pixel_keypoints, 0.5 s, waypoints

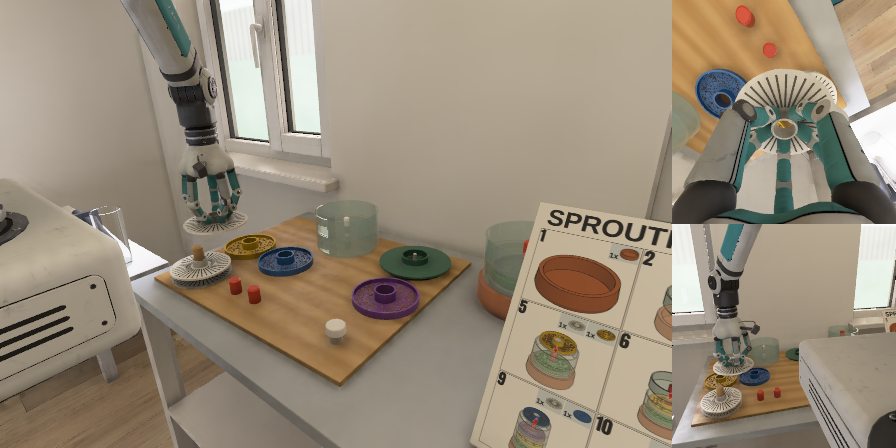R -254 -20 852, 6 93 36, -74 -21 64, 27, tips 0 -21 147, 20 -7 146, 14 18 146, -13 18 147, -21 -7 146. Base. Camera 434, -6 -93 -36

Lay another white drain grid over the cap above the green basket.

R463379426474472434463468425t500507497i493502496m494493496r507492495l507502496 B500500500
